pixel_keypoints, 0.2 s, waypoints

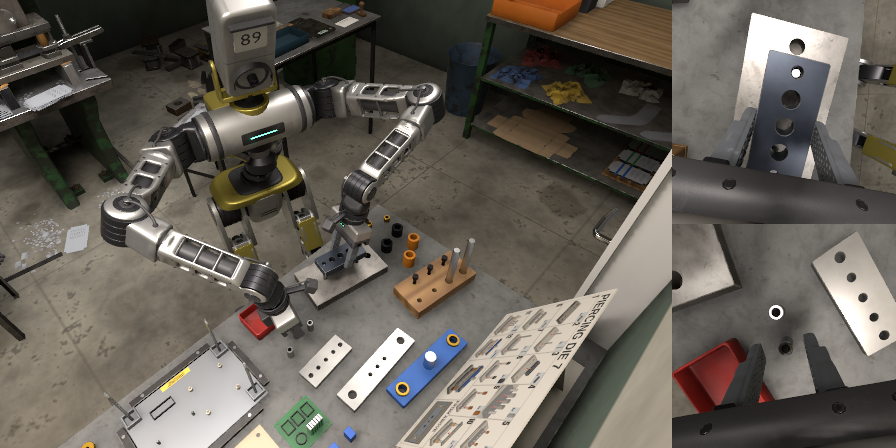R -95 233 997, 26 57 78, 46 64 -62, 40. L 14 78 1093, -19 77 60, -54 -60 59, 54. Base. Camera 935, -3 -69 -73

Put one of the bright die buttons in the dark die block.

R440620511 L515498515499541510512564518 B500500500
